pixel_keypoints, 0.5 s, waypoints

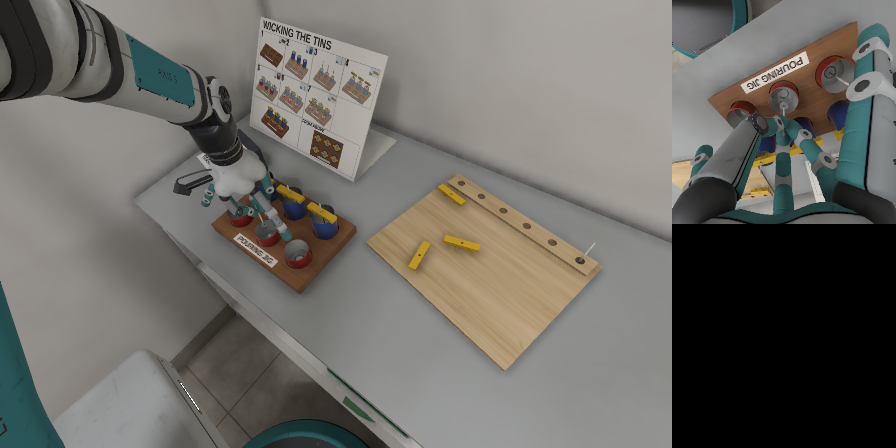R -165 -33 730, 14 58 80, 48 -75 46, 0, tips 0 -7 146, 105 -34 136, 5 6 148, -6 7 147, -103 -33 137. Base. Camera 672, -12 -59 -80

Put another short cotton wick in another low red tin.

R401423523418488520424478520t500502499i500500500m498496498r502497498l500500500 B500500500
